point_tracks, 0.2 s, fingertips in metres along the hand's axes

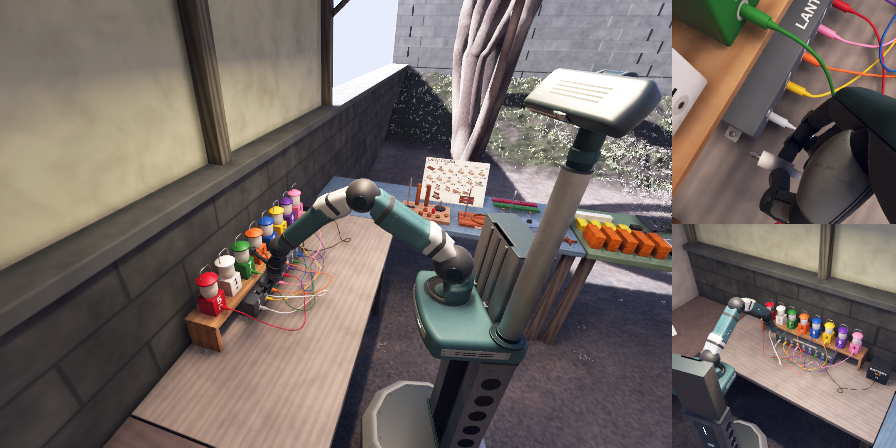R -286 270 1196, -51 86 -5, 21 17 96, 0, tips 18 35 106, 19 56 108, 7 45 63. Base. Camera 1752, 2 -86 -51
0: (275.2, 267.3, 1.202)
1: (257.3, 295.1, 1.187)
2: (259.7, 294.9, 1.206)
3 thumb: (0.018, 0.035, 0.106)
4 index: (0.019, 0.056, 0.108)
5 middle: (0.007, 0.045, 0.063)
base: (0.000, 0.000, 0.000)

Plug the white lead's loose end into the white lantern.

0: (267.5, 266.4, 1.214)
1: (249.4, 293.7, 1.199)
2: (251.8, 293.5, 1.218)
3 thumb: (0.021, 0.051, 0.097)
4 index: (0.022, 0.041, 0.098)
